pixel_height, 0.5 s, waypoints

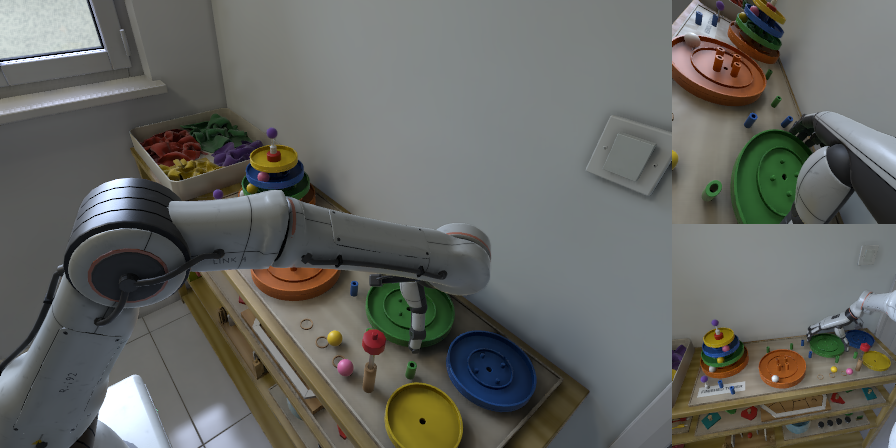R 157 634 546, 1 100 0, -4 0 100, 136, tips 22 -31 166, 30 166 164, 5 168 165, -18 164 164, -40 160 136. Base. Camera 663, 1 61 79, 100 -2 0

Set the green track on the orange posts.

R405301044500501500500t500520507i500489505m500492503r501497501l500498502 B500500500
